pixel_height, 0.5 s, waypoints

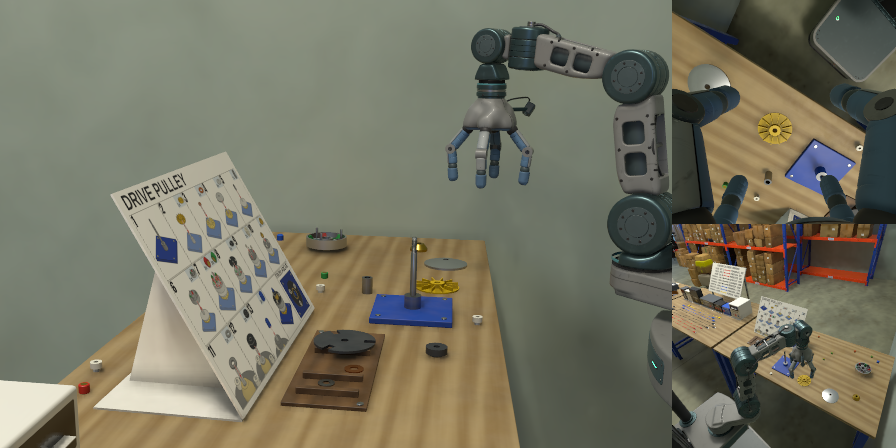R 317 235 1621, 1 100 0, -36 0 -93, 122, tips 0 -69 157, 72 0 158, 0 72 158, -72 0 158. Base. Camera 473, 0 21 98, 100 -1 0

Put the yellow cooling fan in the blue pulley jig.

R461212160500515500474t500513500i484500500m500484500r516500500
